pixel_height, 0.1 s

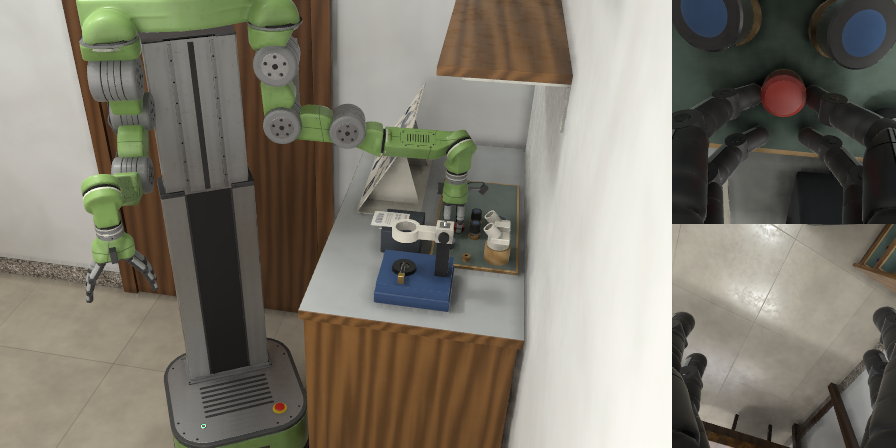R -514 1031 1336, 0 100 0, 95 0 30, 126, tips 18 -74 147, 18 74 147, -18 74 147, -18 -74 147. L 325 1128 1742, 0 100 0, -12 0 -99, 28, tips 19 21 147, 18 -23 148, -18 -20 147, -18 20 147. Base. Camera 1155, -1 54 84, 100 1 0

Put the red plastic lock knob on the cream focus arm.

Ri500500500m500500500 L451224026500500500483t500482492i500527488m500525488r500476489
